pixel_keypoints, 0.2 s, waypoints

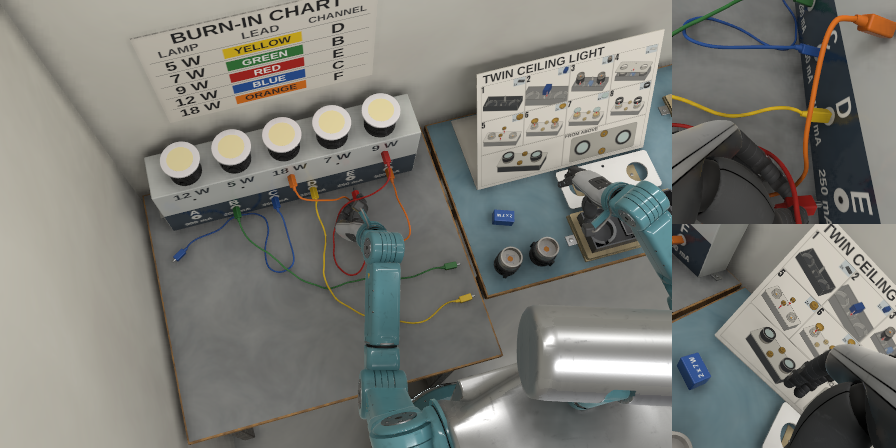R 500 -37 1392, 3 42 90, -27 -87 42, 96, tips 15 -12 123, 21 106 124, 4 106 125. L 46 -52 1509, 17 -70 69, 68 -43 -60, 1, tips 16 -36 123, 16 -59 124, 7 -45 63. Base. Camera 1445, -1 -36 -93

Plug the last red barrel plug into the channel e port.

R755431500 L509514505519456506515460503t502478491i504521491m500500500 B500500500
